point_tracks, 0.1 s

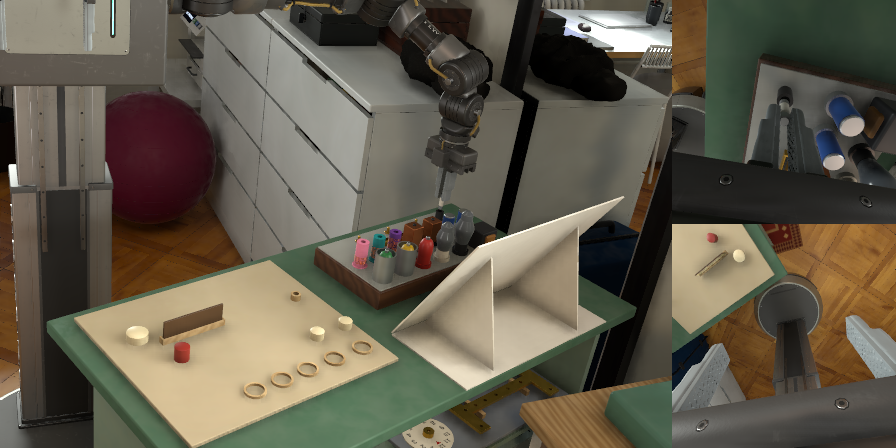R -433 -273 1321, -12 88 46, -93 5 -36, 110. L 238 -67 1972, -13 88 46, 64 43 -64, 9. Base. Camera 925, 12 -88 -46
0: (42.3, -41.8, 1.266)
1: (89.6, 40.9, 1.344)
2: (-2.0, 39.3, 1.298)
10: (452.4, 143.1, 1.917)
11: (446.8, 195.3, 1.963)
12: (437.5, 190.1, 1.981)
base: (0.000, 0.000, 0.000)

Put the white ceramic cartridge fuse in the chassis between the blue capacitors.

0: (42.2, -41.9, 1.266)
1: (89.6, 40.8, 1.344)
2: (-2.0, 39.3, 1.298)
10: (452.3, 144.6, 1.918)
11: (445.2, 195.9, 1.967)
12: (438.8, 192.3, 1.980)
